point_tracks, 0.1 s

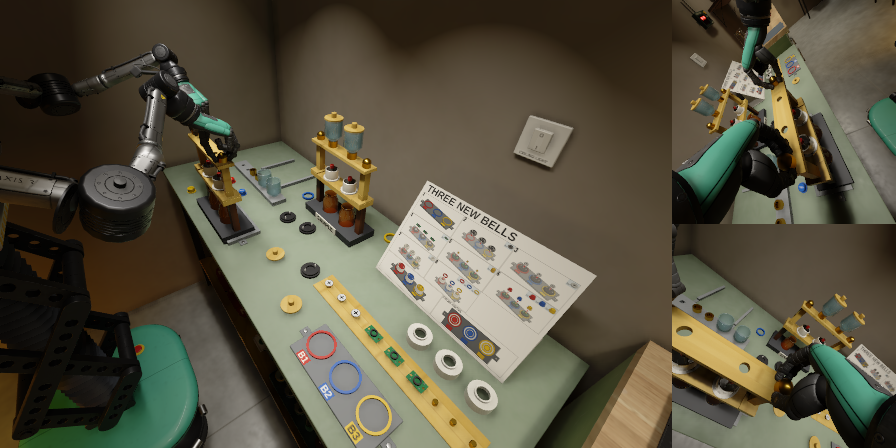R -320 -187 842, -5 78 63, 81 -34 48, 17, tips 16 31 124, 24 60 125, 6 65 126, -9 40 61, -21 40 55. L -457 -306 981, -4 77 63, -75 -44 49, 19, tips 16 -30 124, 24 -64 126, 6 -64 125, -10 -41 60, -21 -40 54. Base. Camera 1443, 4 -78 -62
0: (211.3, 112.6, 0.767)
1: (213.8, 157.4, 0.833)
2: (226.9, 154.3, 0.851)
3: (0.016, 0.031, 0.124)
4: (0.024, 0.060, 0.125)
5: (0.006, 0.065, 0.126)
6: (-0.009, 0.040, 0.061)
7: (-0.021, 0.040, 0.055)
10: (184.0, 89.8, 0.905)
11: (191.0, 126.9, 0.990)
12: (197.3, 130.4, 0.971)
13: (0.016, -0.030, 0.124)
14: (0.024, -0.064, 0.126)
15: (0.006, -0.064, 0.125)
16: (-0.010, -0.041, 0.060)
17: (-0.021, -0.040, 0.054)
base: (0.000, 0.000, 0.000)

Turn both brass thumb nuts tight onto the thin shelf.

0: (211.4, 112.5, 0.765)
1: (214.4, 157.3, 0.833)
2: (227.3, 154.5, 0.849)
3: (0.015, 0.031, 0.124)
4: (0.024, 0.061, 0.125)
5: (0.006, 0.066, 0.126)
6: (-0.009, 0.040, 0.063)
7: (-0.021, 0.039, 0.057)
10: (183.9, 89.6, 0.904)
11: (191.3, 126.6, 0.991)
12: (197.0, 130.3, 0.970)
13: (0.016, -0.029, 0.124)
14: (0.024, -0.065, 0.126)
15: (0.006, -0.065, 0.125)
16: (-0.010, -0.041, 0.061)
17: (-0.020, -0.040, 0.055)
